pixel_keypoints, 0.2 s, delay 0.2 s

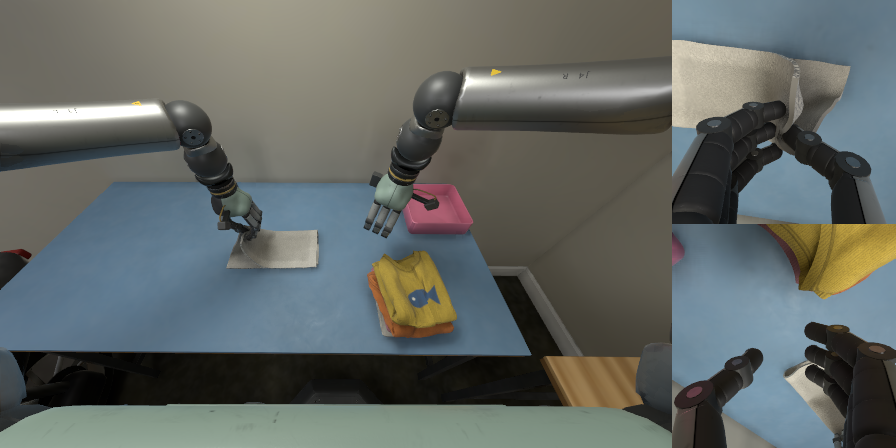R 115 -8 582, -14 62 77, -41 67 -62, 39, tips 0 -29 145, 23 27 147, 0 27 147, -23 27 147. L -250 18 632, 6 65 76, -100 8 0, 4, tips 0 7 142, 23 -8 145, 0 -14 146, -23 -7 144. Base. Head 0 49. Camera 602, 0 -66 -75

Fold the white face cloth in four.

R576436513559477514555502504t500500500i500500500m500500500r500500500 L410456490418504490423503492t500491496i500503499m500509497r500502499 B500500500 E501500
